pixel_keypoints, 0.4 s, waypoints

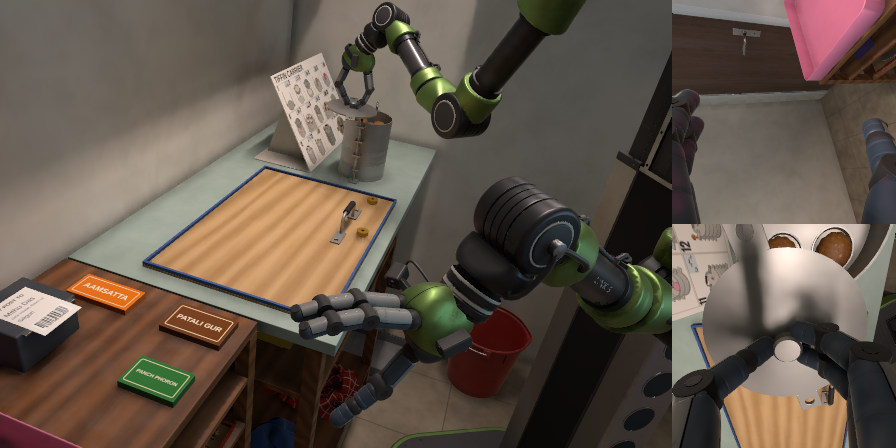R 46 -340 1464, -12 86 49, 94 26 -22, 13, tips 0 -15 144, 12 13 146, -12 16 146. L -7 140 504, -90 38 -20, 20 78 59, 126, tips 0 75 145, 12 -74 147, -12 -74 147. Base. Camera 663, 12 -86 -49

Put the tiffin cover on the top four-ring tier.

R559255544549316543554319543t500518492i500485493m500484494 L600640500 B500500500
